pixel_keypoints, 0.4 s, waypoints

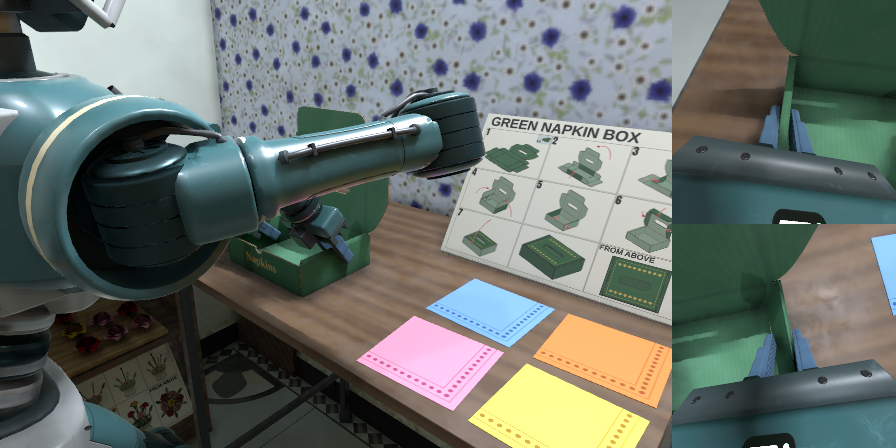R 7 55 885, 47 61 64, 71 17 -68, 25. L -139 16 1022, 49 38 79, 69 38 -61, 14. Base. Camera 421, -1 -93 -37

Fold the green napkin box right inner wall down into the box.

R467496504497550498510555506 L397486505439521508430512504 B500500500
